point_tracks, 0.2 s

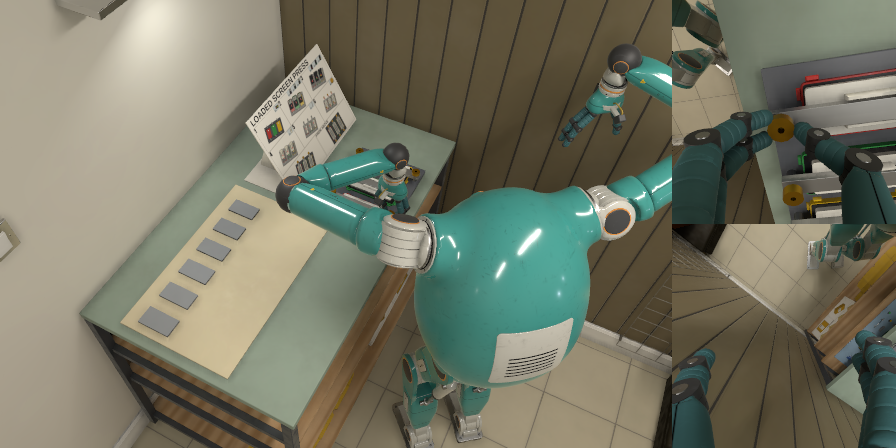R 662 -233 1594, 0 62 79, -97 18 -15, 126, tips 0 -75 146, 12 74 147, -12 74 147. L 159 -36 1810, 1 61 79, -78 -49 39, 19, tips 0 17 146, 12 -18 147, -12 -18 147. Base. Camera 2262, 0 -62 -79
0: (605.9, 97.5, 1.500)
1: (615.2, 128.9, 1.605)
2: (564.0, 138.1, 1.584)
3: (0.000, -0.075, 0.146)
4: (0.012, 0.074, 0.147)
5: (-0.012, 0.074, 0.147)
10: (391.8, 183.9, 1.715)
11: (383.8, 207.7, 1.817)
12: (394.4, 214.1, 1.802)
13: (0.000, 0.017, 0.146)
14: (0.012, -0.018, 0.147)
15: (-0.012, -0.018, 0.147)
base: (0.000, 0.000, 0.000)

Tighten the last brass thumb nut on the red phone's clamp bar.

0: (606.1, 97.5, 1.500)
1: (615.4, 128.9, 1.605)
2: (564.1, 138.0, 1.584)
10: (392.1, 184.0, 1.715)
11: (387.9, 208.4, 1.816)
12: (390.9, 213.3, 1.804)
13: (0.000, -0.003, 0.136)
14: (0.012, -0.001, 0.141)
15: (-0.012, -0.002, 0.141)
